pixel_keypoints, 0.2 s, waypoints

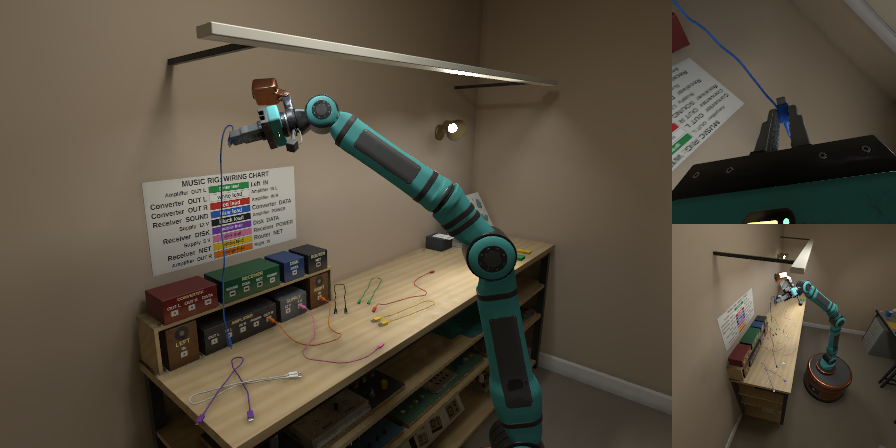R -251 -217 1062, -96 26 -3, -8 -40 -91, 15. Camera 733, -1 -97 -24

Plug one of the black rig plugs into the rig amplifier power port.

R447352500402373494399366507
